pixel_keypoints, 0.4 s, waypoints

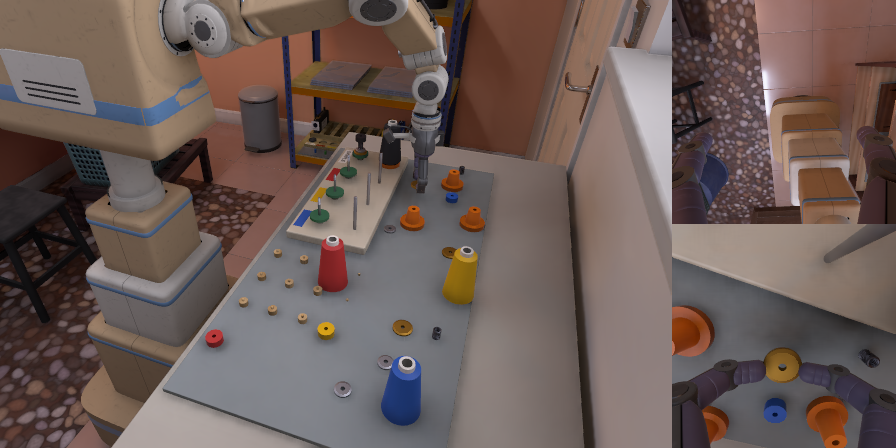R 187 -89 1074, 0 80 60, 6 -60 79, 26, tips 0 -23 130, 0 20 131. L -448 -516 1392, 0 80 60, 94 21 -28, 126, tips 0 75 146, 0 -74 147. Base. Camera 1480, 0 -80 -60

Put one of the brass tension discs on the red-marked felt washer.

R574319467569402474568391464t500506497i500491496 L340173500369242500328234500 B500500500
